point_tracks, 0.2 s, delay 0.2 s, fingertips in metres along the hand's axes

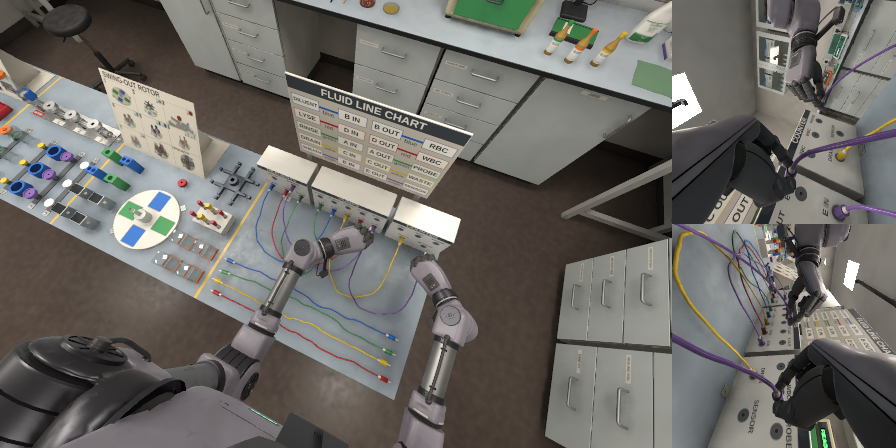R 277 115 803, 32 -41 86, -78 -62 0, 1, tips 13 35 124, 21 58 125, 5 45 63, -12 44 56, -28 40 51. L 100 33 817, 56 -34 76, -78 9 62, 2, tips 14 -34 124, 21 -58 126, 5 -45 63, -12 -43 56, -28 -40 51. Base. Camera 925, 0 -36 -93
0: (421.8, 282.7, 0.700)
1: (425.4, 261.7, 0.803)
2: (420.1, 257.5, 0.803)
3 thumb: (0.013, 0.035, 0.124)
4 index: (0.021, 0.058, 0.125)
5 middle: (0.005, 0.045, 0.063)
6 ring: (-0.012, 0.044, 0.056)
7 little: (-0.028, 0.040, 0.051)
10: (346.4, 248.8, 0.726)
11: (363.2, 233.6, 0.823)
12: (369.0, 233.2, 0.810)
13 thumb: (0.014, -0.034, 0.124)
14 index: (0.021, -0.058, 0.126)
15 middle: (0.005, -0.045, 0.063)
16 ring: (-0.012, -0.043, 0.056)
17 little: (-0.028, -0.040, 0.051)
base: (0.000, 0.000, 0.000)

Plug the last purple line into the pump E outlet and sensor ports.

0: (418.9, 279.8, 0.769)
1: (421.9, 260.3, 0.872)
2: (417.3, 256.8, 0.871)
3 thumb: (0.018, 0.060, 0.114)
4 index: (0.019, 0.034, 0.114)
10: (351.2, 243.6, 0.758)
11: (367.6, 229.6, 0.854)
12: (372.8, 229.2, 0.841)
13 thumb: (0.018, -0.053, 0.118)
14 index: (0.020, -0.039, 0.118)
15 middle: (0.005, -0.045, 0.062)
16 ring: (-0.012, -0.042, 0.056)
17 little: (-0.027, -0.040, 0.051)
